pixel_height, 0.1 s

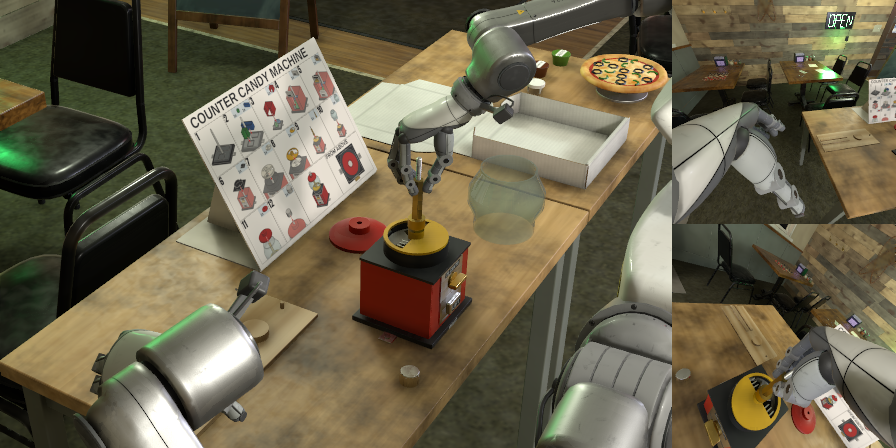R 126 842 1435, -6 100 -2, -100 -6 3, 6, tips 17 39 134, 26 59 136, 7 63 135, -11 56 132. L -154 700 798, 22 84 50, 91 0 -40, 104, tips 9 10 133, 25 -112 135, 6 -113 135, -11 -113 131. Base. Camera 1092, 0 54 84, 100 0 0

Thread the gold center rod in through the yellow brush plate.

R418184247500509500494t499517494i497490496m500493497r500500500 L182386392t500500500m500500500 B500500500
